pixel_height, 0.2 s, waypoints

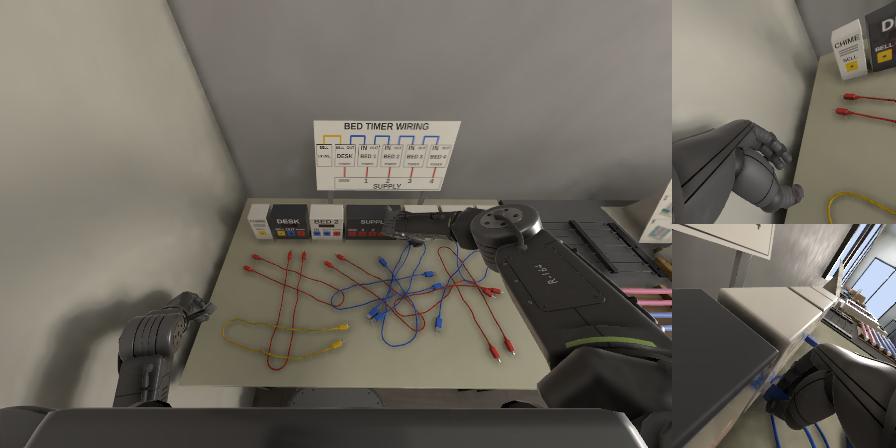R 267 660 481, 1 97 24, 98 -6 17, 9, tips 15 28 104, 16 51 106, 4 48 106, -10 41 101, -23 44 92. L -340 583 193, 10 99 9, 64 0 -77, 26, tips 12 -20 104, 18 -59 105, 3 -59 105, -10 -60 102, -23 -61 92. Base. Head 0 50. Camera 705, 0 77 64, 100 0 0

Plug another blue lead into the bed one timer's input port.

R408235046500500500491t503538478i501477489m500487493r500498499l500500500 L202310122500500500501t500501500i500500500m500500500r500500500l500500500 B500500500 E500500
